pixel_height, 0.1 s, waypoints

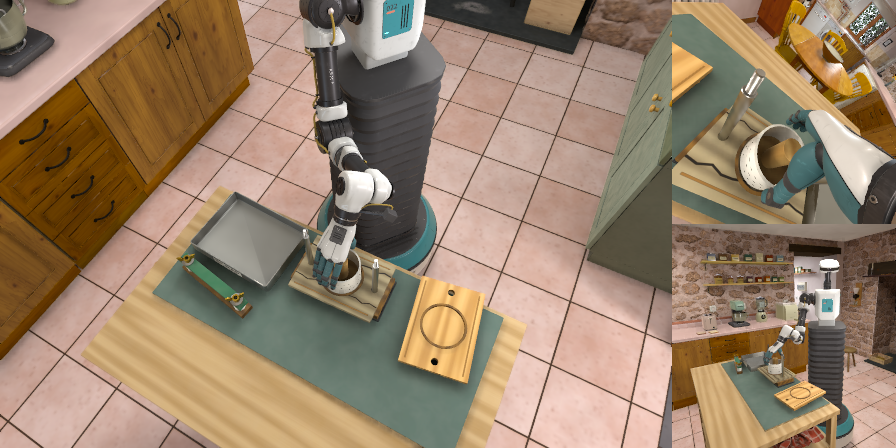R -36 1043 522, 0 100 0, -45 0 -89, 96, tips 15 -12 121, 21 111 120, 4 113 121, -12 115 118, -28 112 97. Base. Camera 1167, -4 85 53, 100 5 0

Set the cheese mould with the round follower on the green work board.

R342265115500500500499t500508502i500497501m500497501r500500500l500500500 B500500500
